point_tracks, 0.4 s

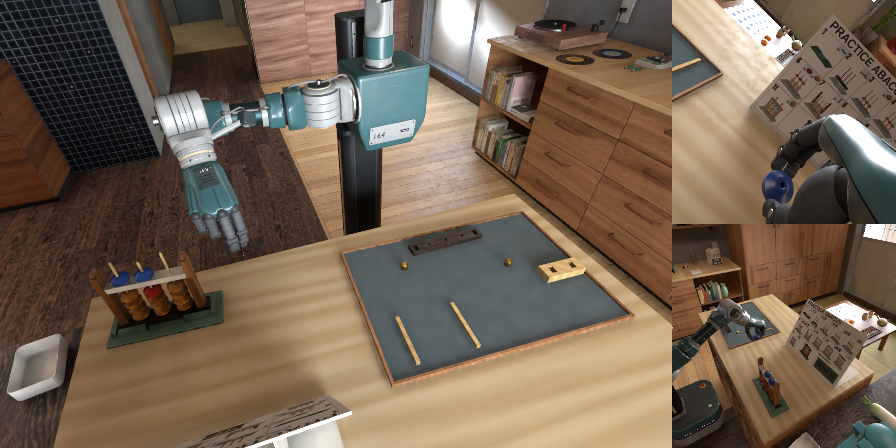R -182 22 672, 8 78 62, 43 54 -72, 27, tips 15 25 124, 24 66 125, 7 67 125, -10 41 60, -21 40 55. Base. Camera 1444, -6 -77 -64
0: (215.1, 178.0, 0.597)
1: (230.7, 227.9, 0.689)
2: (236.9, 242.5, 0.655)
3: (0.015, 0.025, 0.124)
4: (0.024, 0.066, 0.125)
5: (0.007, 0.067, 0.125)
6: (-0.010, 0.041, 0.060)
7: (-0.021, 0.040, 0.055)
base: (0.000, 0.000, 0.000)

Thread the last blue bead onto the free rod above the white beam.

0: (149.2, 177.0, 0.593)
1: (175.1, 227.4, 0.684)
2: (174.2, 242.3, 0.651)
3: (0.015, 0.027, 0.124)
4: (0.023, 0.065, 0.125)
5: (0.007, 0.065, 0.125)
6: (-0.010, 0.041, 0.062)
7: (-0.021, 0.039, 0.057)
